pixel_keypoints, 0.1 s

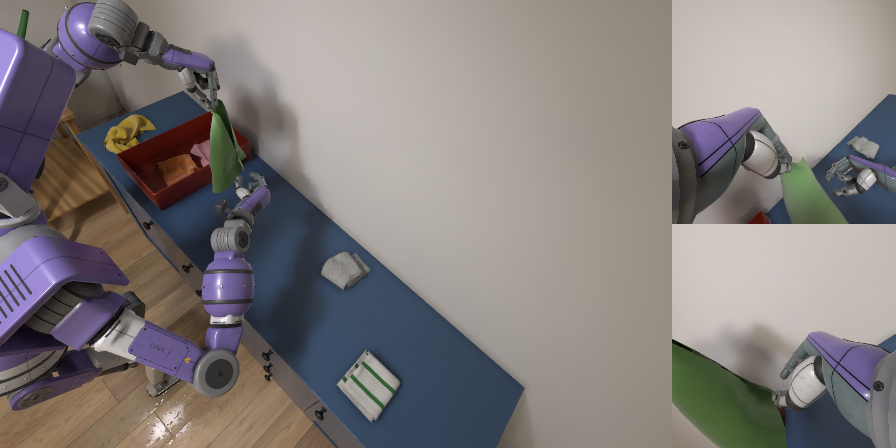R -254 -131 936, -48 -66 58, 88 -31 37, 11, tips 15 29 124, 15 65 125, 6 44 74, -10 40 66. L -293 -288 782, 15 64 75, -89 41 -18, 0, tips 12 -40 124, 17 -49 125, 6 -45 62, -10 -43 56. Base. Camera 1000, 16 -53 -83

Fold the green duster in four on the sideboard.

R421467501405428505412426501t500499500i500500500m500500500r500500500 L352239500t506476490i504524488m500500500r500500500 B500500500
